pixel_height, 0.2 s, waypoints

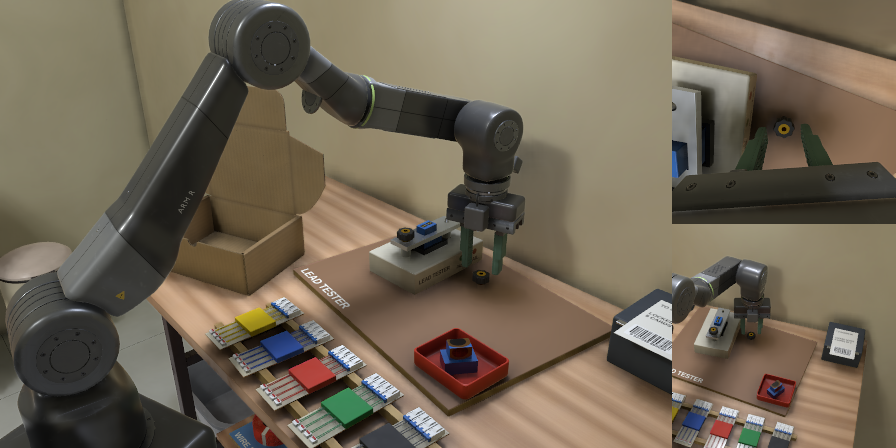R 212 522 918, -1 100 0, 82 1 -57, 41. Camera 573, -2 43 90, 100 5 0

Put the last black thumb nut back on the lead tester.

R481268039500504500500
